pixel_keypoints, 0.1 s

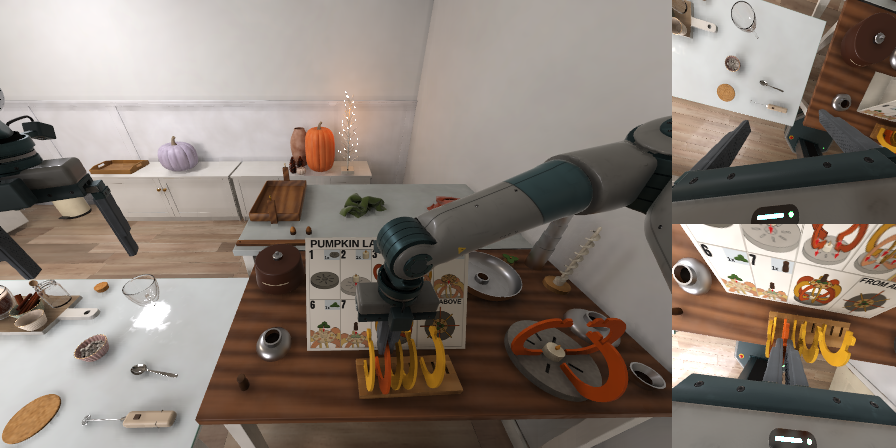R 100 247 484, 0 83 56, 100 -2 4, 5. L -443 60 417, 0 82 57, 91 -23 34, 128. Base. Camera 636, 0 -82 -57

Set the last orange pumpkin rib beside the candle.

R562590417547655429557654428 L200459499 B500500500
